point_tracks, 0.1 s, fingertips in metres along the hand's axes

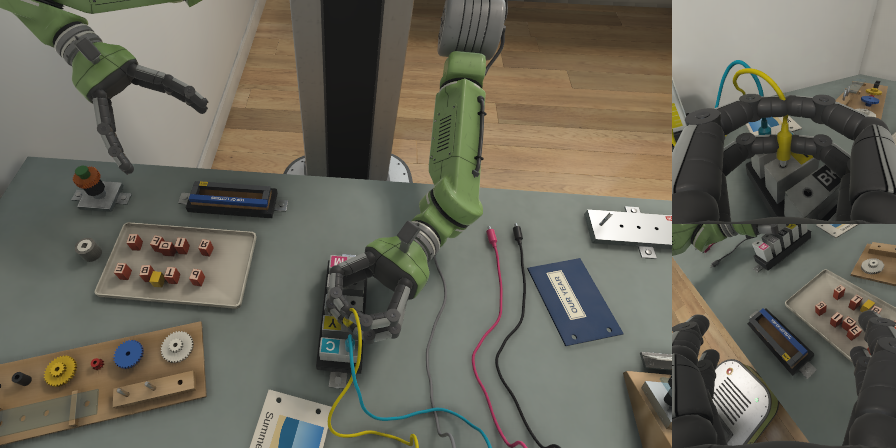R -266 -140 661, 66 73 20, -69 68 -23, 126, tips 18 -74 147, 18 74 147, -18 74 147, -18 -74 147. L 9 128 555, -66 62 -42, -75 -55 38, 0, tips 19 6 129, 18 -3 129, -18 -10 128, -18 11 129. Base. Camera 625, -1 -55 -84
0: (101.7, 69.2, 0.637)
1: (197.9, 102.2, 0.677)
2: (123.0, 162.9, 0.644)
3 thumb: (0.018, -0.074, 0.147)
4 index: (0.018, 0.074, 0.147)
5 middle: (-0.018, 0.074, 0.147)
6 ring: (-0.018, -0.074, 0.147)
10: (398.3, 261.9, 0.605)
11: (336.2, 318.0, 0.558)
12: (348.0, 327.9, 0.551)
13 thumb: (0.019, 0.006, 0.129)
14 index: (0.018, -0.003, 0.129)
15 middle: (-0.018, -0.010, 0.128)
16 ring: (-0.018, 0.011, 0.129)
base: (0.000, 0.000, 0.000)

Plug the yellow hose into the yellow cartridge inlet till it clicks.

0: (101.7, 69.3, 0.637)
1: (197.9, 102.4, 0.677)
2: (123.0, 163.1, 0.644)
10: (398.0, 261.9, 0.607)
11: (336.1, 317.9, 0.561)
12: (348.0, 327.8, 0.553)
13 thumb: (0.019, -0.014, 0.113)
14 index: (0.018, 0.026, 0.102)
15 middle: (-0.018, 0.019, 0.106)
16 ring: (-0.018, -0.019, 0.105)
